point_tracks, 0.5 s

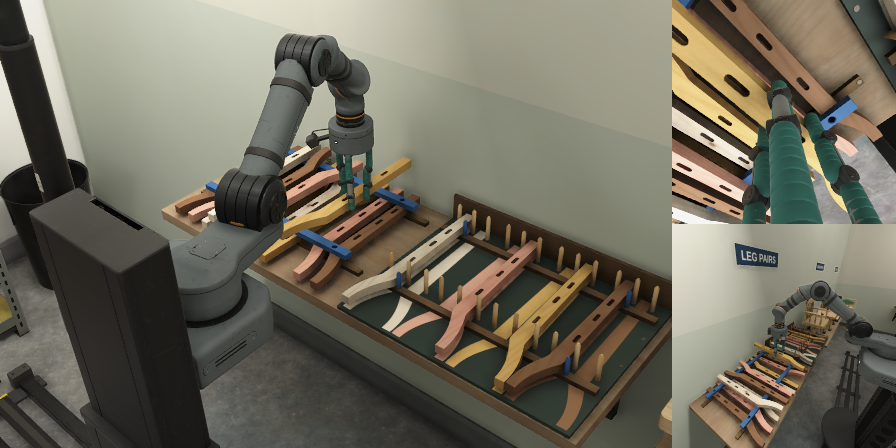R 43 -64 1890, 5 82 57, 74 35 -58, 44. Base. Camera 1159, -5 -82 -57
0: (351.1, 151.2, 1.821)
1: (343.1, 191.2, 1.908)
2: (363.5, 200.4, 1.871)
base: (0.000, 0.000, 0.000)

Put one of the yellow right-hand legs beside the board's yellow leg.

0: (399.7, 170.6, 1.740)
1: (391.1, 212.7, 1.823)
2: (409.2, 220.7, 1.793)
